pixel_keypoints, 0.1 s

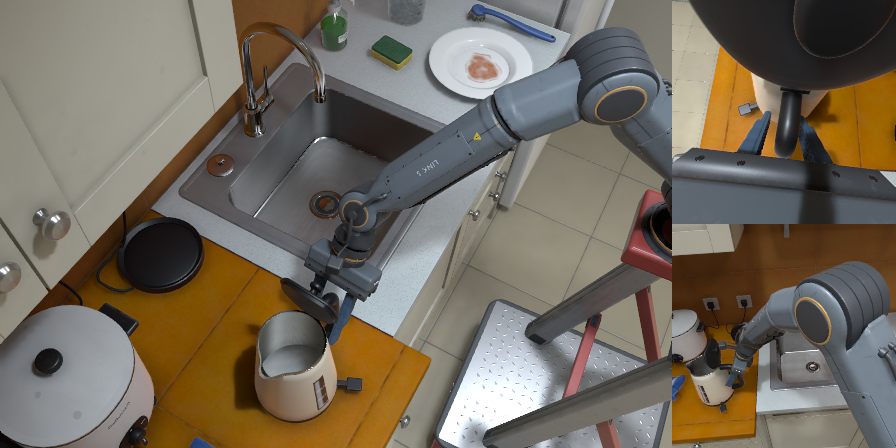R -28 195 1286, -29 82 49, -82 -47 31, 48. Camera 2189, 1 -56 -83

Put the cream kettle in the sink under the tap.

R503579500490660505479649496
